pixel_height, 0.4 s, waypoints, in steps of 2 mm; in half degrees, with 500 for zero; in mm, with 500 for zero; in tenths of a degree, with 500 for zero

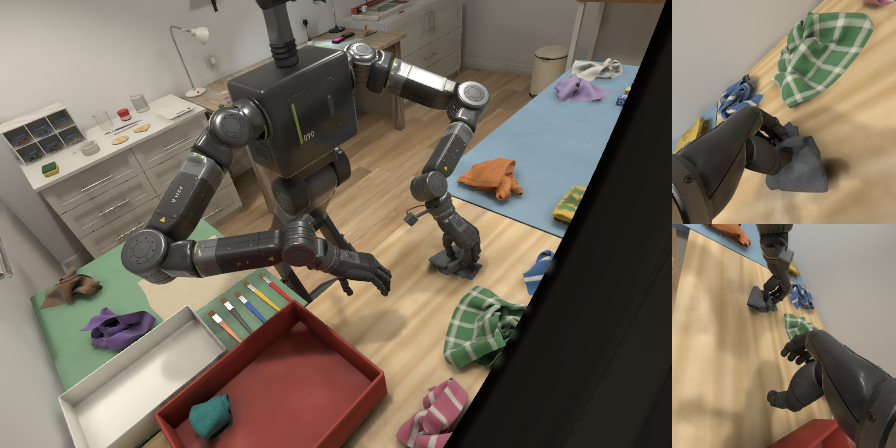R -52 701 594, 5 100 0, 99 -5 14, 59, tips 15 10 124, 21 84 125, 4 84 125, -13 85 122, -27 87 110. L 193 790 724, -3 100 3, -71 -4 70, 6, tips 16 -40 122, 21 -61 124, 4 -63 125, -13 -61 122, -28 -62 109. Base. Camera 1619, -11 64 76, 99 17 0

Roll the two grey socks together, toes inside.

R364286459500500500499t500500500i500500500m500500500r500500500l500500500 L456260415496500497494t500494498i500505498m500503499r500503500l500503500 B500500500
